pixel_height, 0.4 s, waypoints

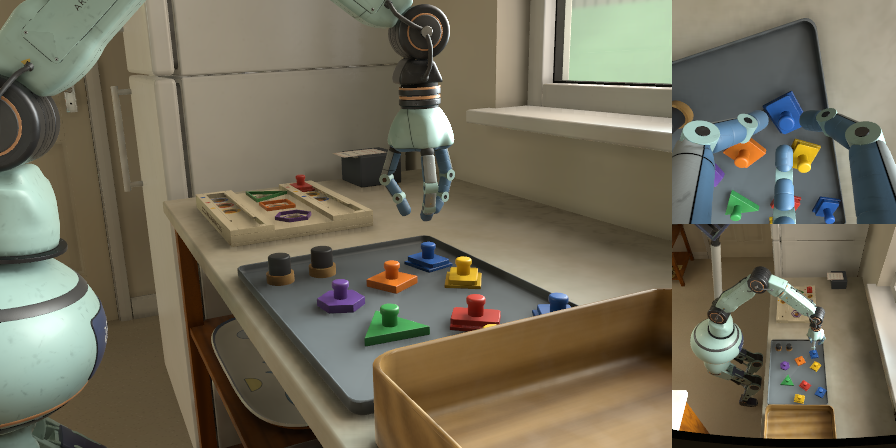R 118 232 942, 1 100 1, 92 -1 -40, 34, tips 0 -25 147, 22 13 147, -22 13 146. Base. Camera 321, -1 26 97, 100 5 0

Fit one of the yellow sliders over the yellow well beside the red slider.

R462233073499503502500t500500500i500500500m500500501 B500500500
